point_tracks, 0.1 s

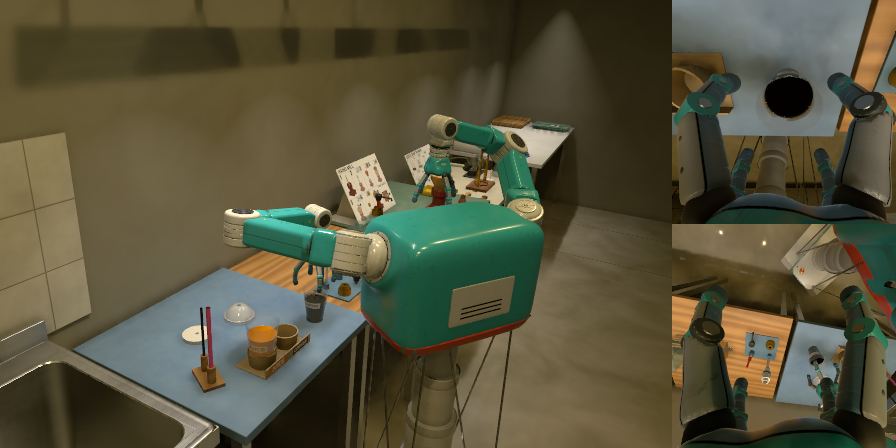R 303 -85 1630, -4 93 36, -89 13 -43, 126, tips 0 -73 123, 72 0 123, 0 72 123, -72 0 123. L -67 178 1680, -5 93 36, -26 -36 90, 107, tips 0 60 124, 60 0 123, 0 -60 124, -60 0 124. Base. Camera 930, 4 -93 -37
0: (437.8, 157.4, 1.586)
1: (452.4, 192.9, 1.661)
2: (413.8, 198.0, 1.599)
3: (0.000, -0.073, 0.123)
4: (0.072, 0.000, 0.123)
5: (0.000, 0.072, 0.123)
6: (-0.072, 0.000, 0.123)
10: (315.1, 244.4, 1.637)
11: (309.3, 270.3, 1.737)
12: (318.5, 288.5, 1.624)
13: (0.000, 0.060, 0.124)
14: (0.060, 0.000, 0.123)
15: (0.000, -0.060, 0.124)
16: (-0.060, 0.000, 0.124)
base: (0.000, 0.000, 0.000)

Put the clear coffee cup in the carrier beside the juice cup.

0: (437.9, 157.4, 1.586)
1: (452.4, 192.9, 1.661)
2: (413.8, 198.0, 1.598)
10: (315.6, 244.7, 1.639)
11: (309.9, 270.4, 1.739)
12: (319.0, 288.7, 1.626)
13: (0.000, 0.061, 0.124)
15: (0.000, -0.060, 0.123)
16: (-0.061, 0.000, 0.123)
